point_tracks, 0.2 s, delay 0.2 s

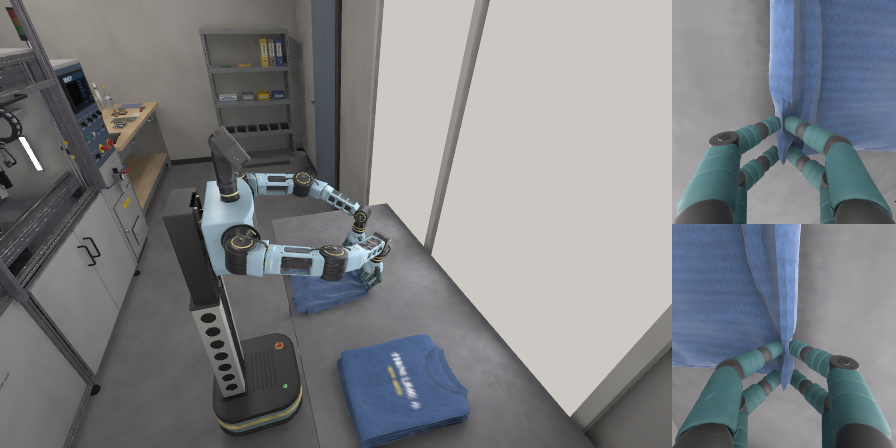R 131 255 1312, -20 84 50, 94 3 34, 3, tips 18 -8 131, 19 11 130, -19 11 130, -19 -9 129. L 74 143 1478, -20 84 50, -94 -2 -34, 1, tips 19 7 130, 19 -10 130, -19 -10 130, -19 9 130. Base. Camera 1810, 1 -83 -56
0: (373.0, 260.6, 1.253)
1: (363.2, 282.6, 1.308)
2: (368.0, 282.4, 1.316)
3: (0.018, -0.008, 0.131)
4: (0.019, 0.011, 0.130)
5: (-0.019, 0.011, 0.130)
6: (-0.019, -0.009, 0.129)
10: (356.3, 232.0, 1.419)
11: (348.4, 252.7, 1.475)
12: (352.4, 252.6, 1.482)
13: (0.019, 0.007, 0.130)
14: (0.019, -0.010, 0.130)
15: (-0.019, -0.010, 0.130)
16: (-0.019, 0.009, 0.130)
base: (0.000, 0.000, 0.000)

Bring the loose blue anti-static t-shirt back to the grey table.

0: (373.3, 260.6, 1.254)
1: (359.7, 282.8, 1.303)
2: (371.9, 282.3, 1.323)
3: (0.019, -0.030, 0.131)
4: (0.019, 0.029, 0.131)
5: (-0.019, 0.029, 0.131)
6: (-0.019, -0.029, 0.131)
10: (356.4, 232.1, 1.419)
11: (344.9, 252.8, 1.469)
12: (356.1, 252.6, 1.489)
13: (0.019, 0.030, 0.130)
14: (0.019, -0.029, 0.131)
15: (-0.019, -0.029, 0.131)
16: (-0.019, 0.029, 0.131)
